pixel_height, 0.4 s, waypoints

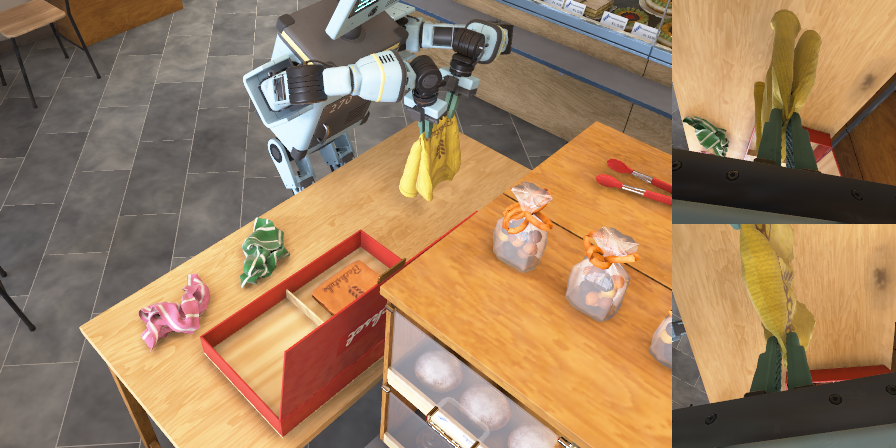R 230 1100 1512, 10 99 13, 75 2 -66, 8. L 306 1102 1606, -20 95 -24, 76 0 -66, 7. Base. Camera 1433, -1 69 72, 100 2 0

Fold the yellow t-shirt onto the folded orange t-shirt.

R423130333500512500501 L449113331500512500497 B500500500
